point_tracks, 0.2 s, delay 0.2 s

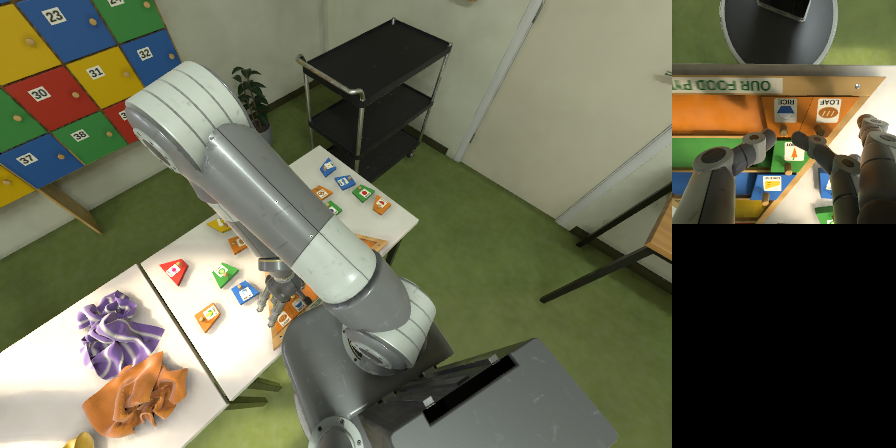R -140 224 903, -1 53 85, -75 56 -36, 19, tips 0 -22 175, 30 103 173, 0 20 177, -30 103 173. Base. Camera 945, 0 -53 -85
0: (285.9, 279.3, 0.801)
1: (296.1, 289.0, 0.909)
2: (286.2, 296.9, 0.896)
3: (0.000, -0.022, 0.175)
4: (0.030, 0.103, 0.173)
5: (0.000, 0.020, 0.177)
6: (-0.030, 0.103, 0.173)
base: (0.000, 0.000, 0.000)

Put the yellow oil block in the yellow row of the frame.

0: (271.9, 262.4, 0.793)
1: (286.5, 275.8, 0.899)
2: (271.0, 279.9, 0.891)
3: (0.000, -0.027, 0.175)
4: (0.030, 0.124, 0.158)
5: (0.000, 0.024, 0.178)
6: (-0.030, 0.124, 0.158)
